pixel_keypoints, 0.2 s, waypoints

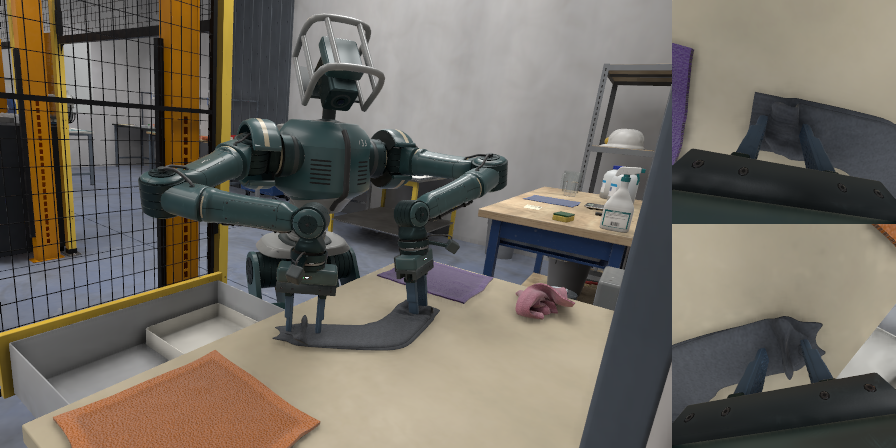R -63 196 823, -8 97 23, -100 -8 -4, 46. L 188 183 965, 10 99 12, -53 16 -84, 46. Base. Camera 568, 8 -97 -24

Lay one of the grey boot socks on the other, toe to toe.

R469562499 L577542502575624503586611503 B500500500
